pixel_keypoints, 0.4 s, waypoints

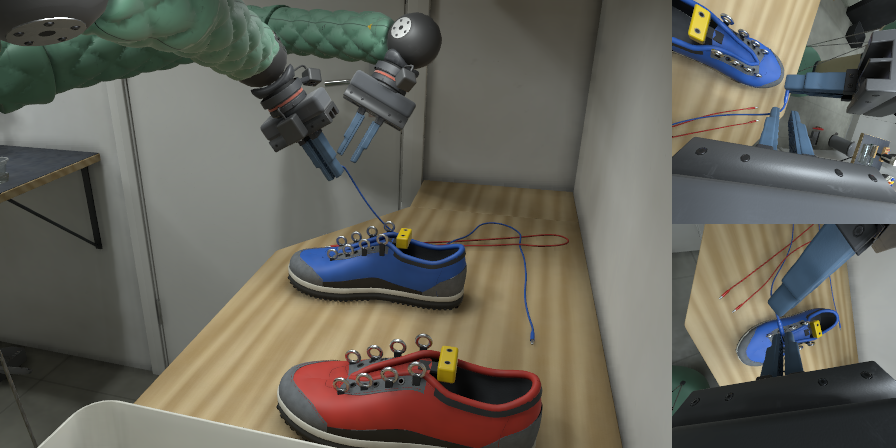R -5 -86 936, 54 78 33, 80 -34 -49, 4. L 22 -119 970, -51 86 8, -86 -50 -4, 14. Base. Camera 467, -1 -92 -38

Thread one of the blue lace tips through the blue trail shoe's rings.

R454325500491422499501415501 L543316496497403494514418494 B500500500
